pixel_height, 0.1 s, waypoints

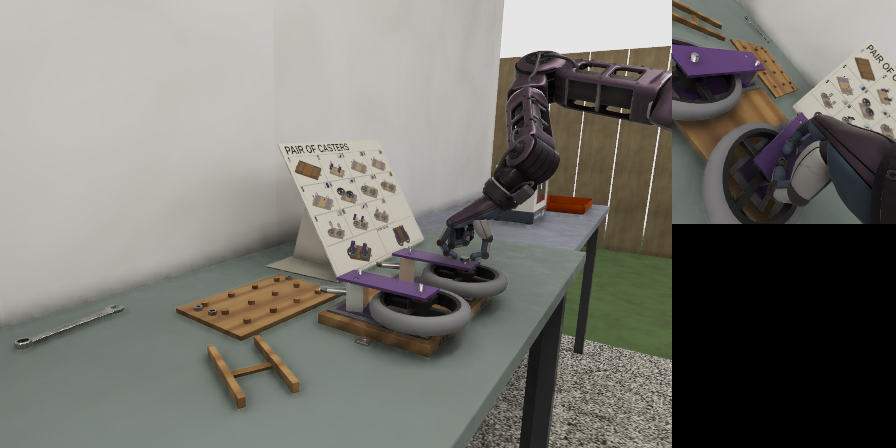R 225 229 783, 1 100 0, -92 1 39, 11, tips 14 22 91, 15 55 92, 5 38 54, -8 35 48, -18 35 44. Base. Camera 307, 0 21 98, 100 -1 0

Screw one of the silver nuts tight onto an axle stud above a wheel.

R462259078500425501501t500500500i500502500m500499507r500500504l501499505 B500500500
